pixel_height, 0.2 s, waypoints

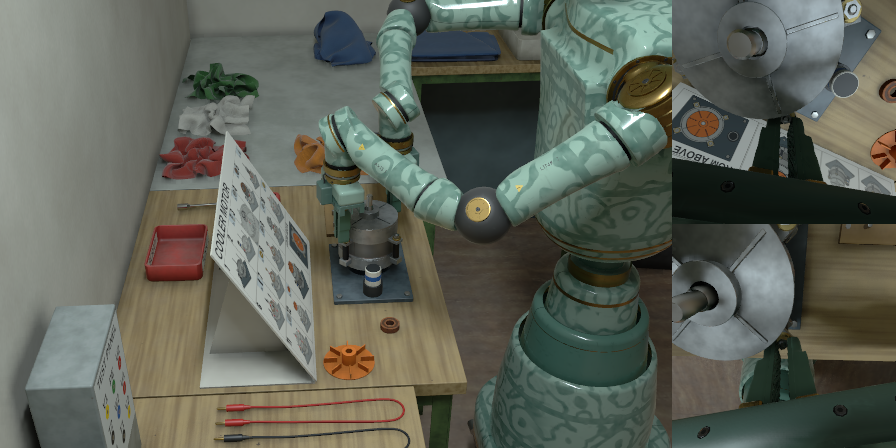R 108 831 1394, 1 100 -1, -31 1 95, 9. L 5 831 1288, -1 100 0, 31 1 -95, 9. Base. Camera 946, 0 53 85, 100 1 0

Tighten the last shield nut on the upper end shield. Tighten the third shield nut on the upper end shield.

R393203115500498500515 L342232115500499500515 B500500500
